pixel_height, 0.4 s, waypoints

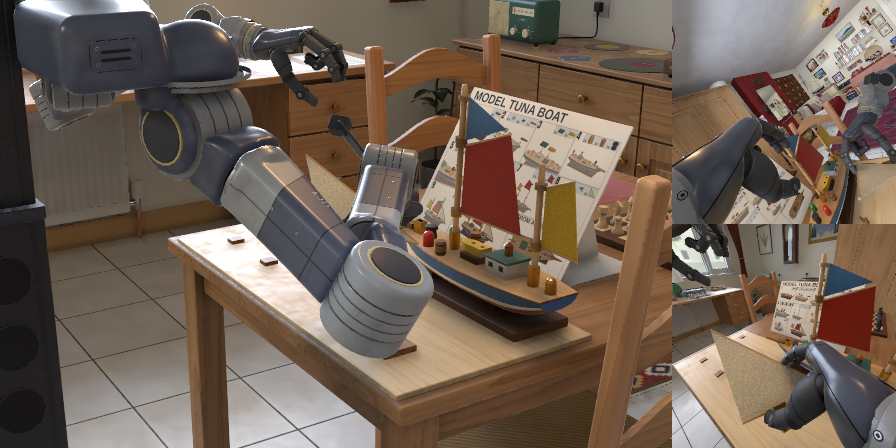R 39 471 1409, -44 74 51, 65 -14 75, 71, tips 15 4 124, 23 89 125, 6 90 125, -10 42 58, -21 41 53. L -20 301 1567, 61 73 -30, -66 68 32, 45, tips 15 -15 124, 24 -75 125, 6 -75 125, -9 -40 67, -21 -39 59. Base. Camera 651, 0 32 95, 100 1 0

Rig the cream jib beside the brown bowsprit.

R355194207517469501485t500507500i500497500m500496500l501499499 L299083358500500500488t500493500i500506500m500506500r500500500l501500500 B500500500
